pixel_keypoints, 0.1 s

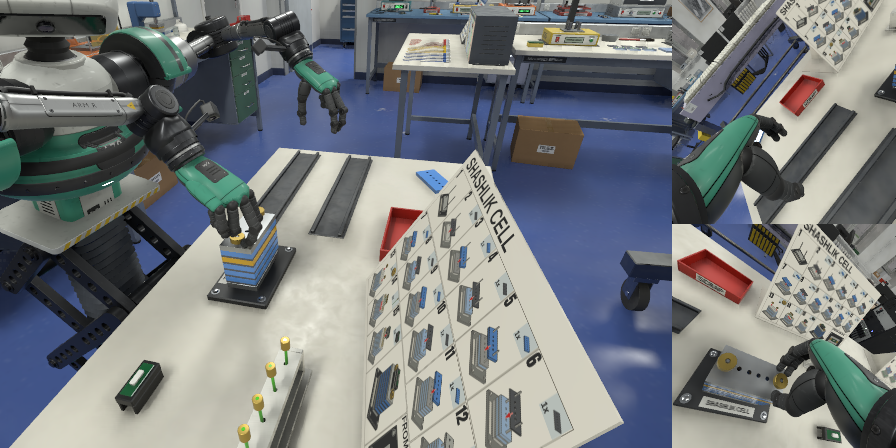R -164 17 663, 0 83 55, 91 22 -35, 29, tips 15 25 124, 24 69 126, 6 69 125, -10 40 66, -22 40 59. L -39 -235 936, 1 84 54, -84 -29 46, 77, tips 15 -1 124, 24 -93 126, 6 -93 125, -10 -40 66, -21 -39 60. Base. Camera 496, 0 -84 -54

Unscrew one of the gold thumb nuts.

R390415503393503515409525487t499500500i500500500m500500500r500500500l501499501 L481268500465343502501354498t500500500m500500500r500500500l500500500 B500500500
